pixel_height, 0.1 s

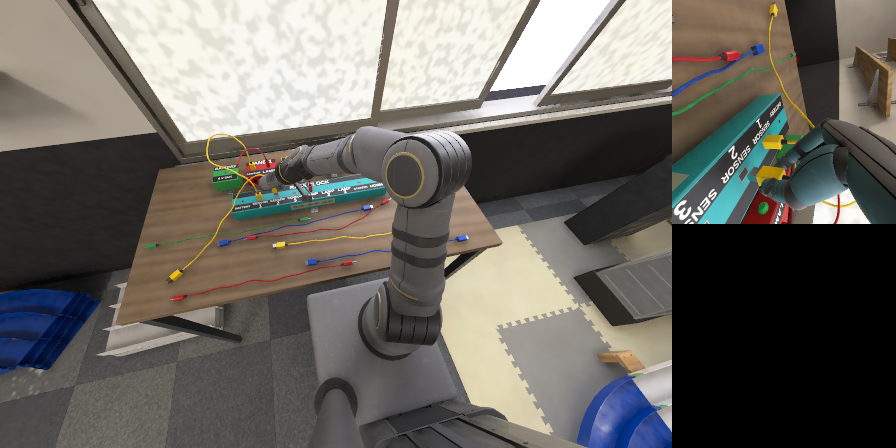R -195 538 472, -12 85 51, -98 -2 -19, 5, tips 15 27 105, 13 51 106, 5 38 53. Base. Camera 626, 0 85 53, 100 0 0

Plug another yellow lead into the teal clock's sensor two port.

R273187087500500500495t501508498i501491497m500500500 B500500500
